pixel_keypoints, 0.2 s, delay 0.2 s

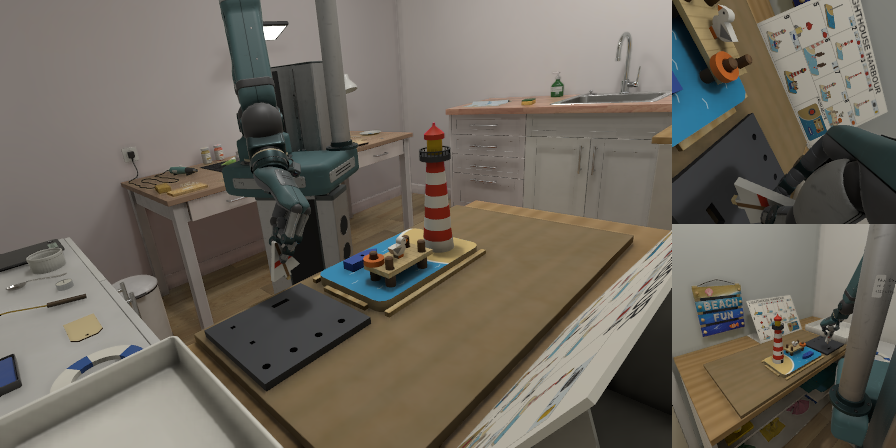R -91 47 671, -21 98 6, 65 18 -74, 0, tips 15 36 124, 16 56 125, 7 44 67. Base. Camera 1239, -12 -93 -34

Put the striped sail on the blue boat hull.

R498409552490509577497513578t501505498i500496498m500500500 B500500500
